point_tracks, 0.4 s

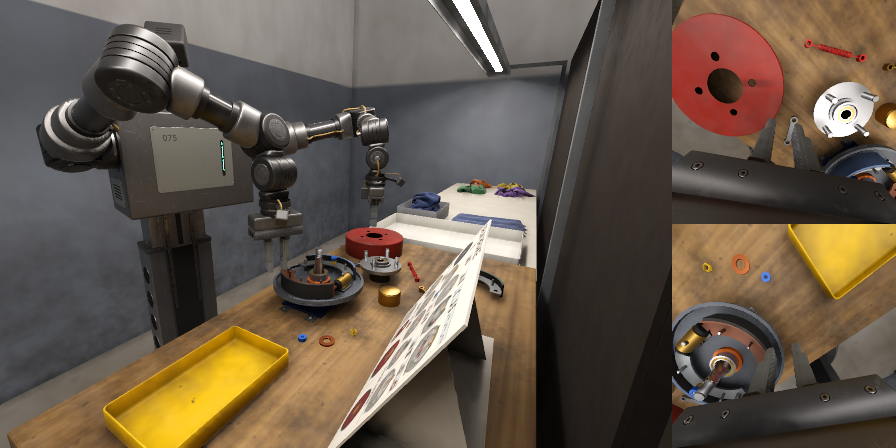R -135 93 724, -3 96 27, -85 12 -51, 22. L 124 -8 1055, -2 96 27, -3 27 -96, 24. Base. Camera 425, 2 -96 -27
0: (274.5, 212.9, 0.691)
1: (284.4, 262.2, 0.734)
2: (266.9, 265.7, 0.713)
10: (374.3, 184.6, 1.023)
11: (372.7, 222.2, 1.034)
12: (371.6, 218.8, 1.076)
base: (0.000, 0.000, 0.000)

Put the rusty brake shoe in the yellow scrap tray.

0: (287.2, 214.1, 0.720)
1: (295.5, 260.9, 0.766)
2: (281.0, 265.6, 0.737)
10: (380.3, 176.6, 1.024)
11: (378.7, 214.3, 1.036)
12: (377.4, 211.1, 1.078)
